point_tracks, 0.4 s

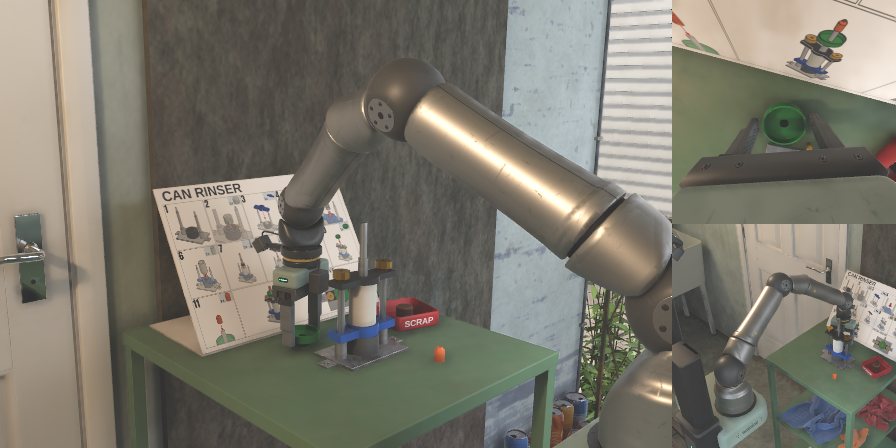R -59 185 1192, -1 98 20, 48 -18 86, 73. Camera 450, 1 -98 -20
0: (300.5, 263.2, 1.168)
1: (286.0, 339.1, 1.152)
2: (314.5, 322.3, 1.232)

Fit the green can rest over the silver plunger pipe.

0: (300.6, 263.6, 1.168)
1: (289.0, 337.7, 1.160)
2: (312.0, 324.2, 1.225)
